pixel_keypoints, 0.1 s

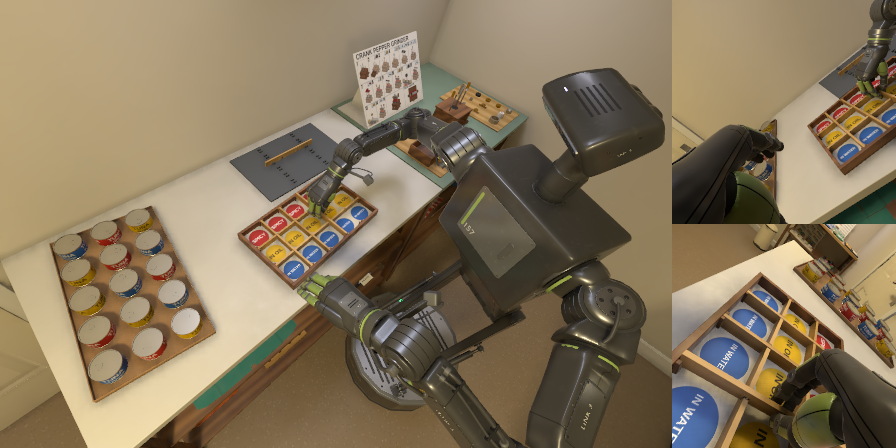R -51 -36 1042, -16 61 78, -69 49 -53, 1, tips 15 39 125, 24 55 125, 6 56 125, -9 40 61, -20 38 57. L -7 161 639, -30 38 87, 61 78 -13, 96, tips 15 12 123, 21 -106 124, 4 -106 125, -13 -107 122, -28 -104 102. Base. Camera 851, 12 -59 -80

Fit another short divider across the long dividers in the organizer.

R487446506485483503482485508t501512496i499495498m500494497r500500499l501500500 L516601500 B500500500
